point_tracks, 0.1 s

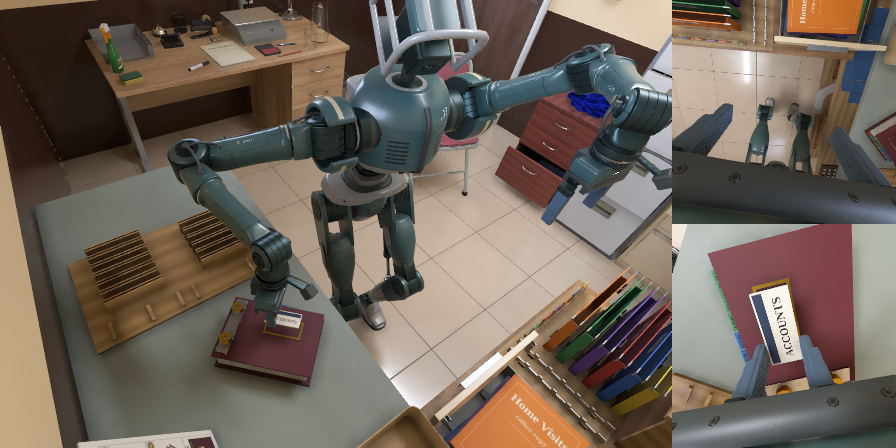R -142 206 857, -9 73 67, -17 65 -74, 35. L 453 -29 723, -8 68 73, -89 28 -36, 110. Base. Camera 889, 8 -68 -73
0: (271.9, 279.7, 0.776)
1: (276.4, 303.1, 0.877)
2: (269.5, 323.0, 0.837)
10: (607.3, 157.4, 0.636)
11: (546.3, 216.8, 0.700)
12: (591.4, 199.3, 0.746)
base: (0.000, 0.000, 0.000)

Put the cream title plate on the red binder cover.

0: (272.0, 280.3, 0.778)
1: (274.3, 309.7, 0.866)
2: (271.8, 316.9, 0.851)
10: (607.3, 157.3, 0.636)
11: (546.3, 216.8, 0.700)
12: (591.4, 199.2, 0.746)
